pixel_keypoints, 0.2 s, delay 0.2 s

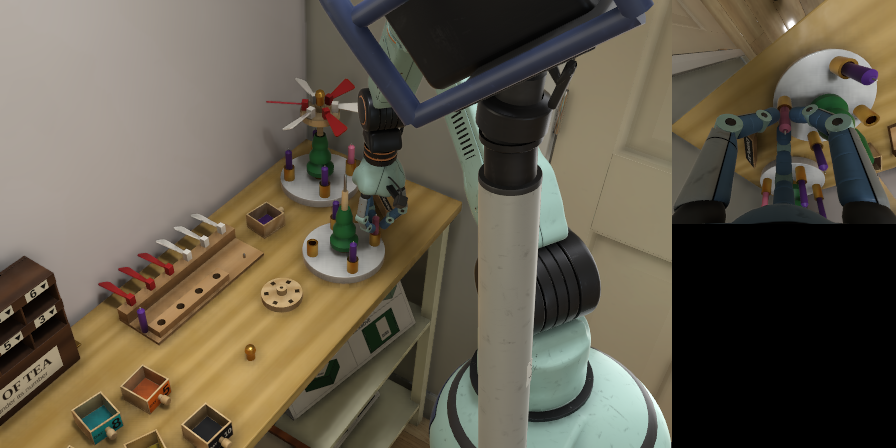R 76 -4 1479, -1 76 65, -99 -10 10, 13, tips 0 -14 146, 14 8 145, -12 7 145. Base. Camera 1815, 1 -76 -65

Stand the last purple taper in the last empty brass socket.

R542411494549489494528486495t500495501i502502501m495503501 B500500500
